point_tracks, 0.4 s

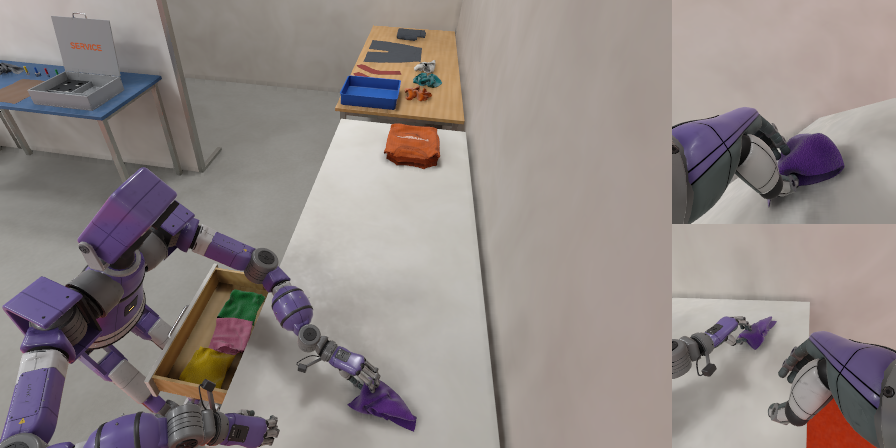R -185 479 972, 9 26 96, 95 27 -16, 38, tips 15 20 124, 21 73 125, 4 74 125, -13 74 122. L 91 482 1160, 57 78 26, -67 25 70, 30, tips 15 -26 124, 21 -70 125, 4 -72 124, -12 -68 122. Base. Camera 1956, 2 -75 -66
0: (245.1, 428.2, 0.857)
1: (249.3, 412.6, 0.977)
2: (271.0, 420.7, 0.967)
3: (0.015, 0.020, 0.124)
4: (0.021, 0.073, 0.125)
5: (0.004, 0.074, 0.125)
6: (-0.013, 0.074, 0.122)
10: (343.0, 358.0, 1.128)
11: (359.8, 385.8, 1.177)
12: (372.0, 386.4, 1.142)
13: (0.015, -0.026, 0.124)
14: (0.021, -0.070, 0.125)
15: (0.004, -0.072, 0.124)
16: (-0.012, -0.068, 0.122)
base: (0.000, 0.000, 0.000)

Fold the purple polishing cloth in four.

0: (245.1, 428.1, 0.857)
1: (249.3, 412.6, 0.977)
2: (271.0, 420.7, 0.967)
10: (344.7, 356.1, 1.132)
11: (361.1, 383.9, 1.181)
12: (373.8, 384.5, 1.145)
13: (0.015, -0.024, 0.124)
15: (0.004, -0.070, 0.124)
16: (-0.012, -0.065, 0.122)
